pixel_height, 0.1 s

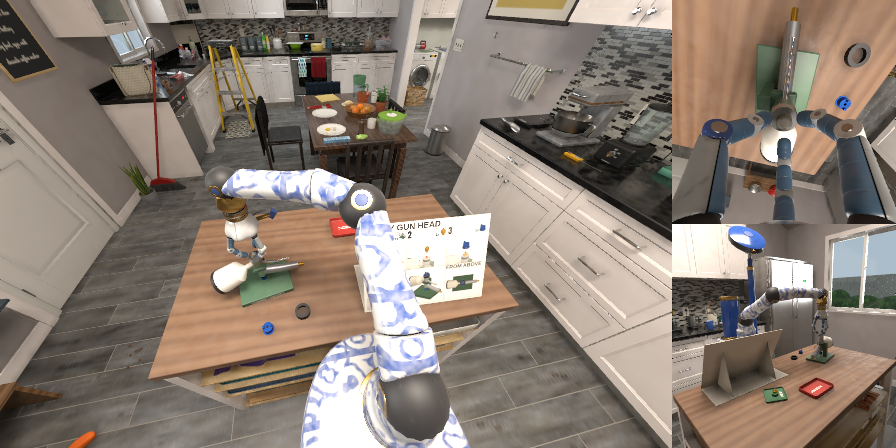R -258 550 433, 1 100 0, -1 0 -100, 33, tips 0 -24 146, 22 13 146, -21 12 146. Base. Head -10 45. Camera 745, 0 71 71, 100 0 0

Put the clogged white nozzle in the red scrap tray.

R252251186500500500495t500501500i499500500m500499500 B500500500
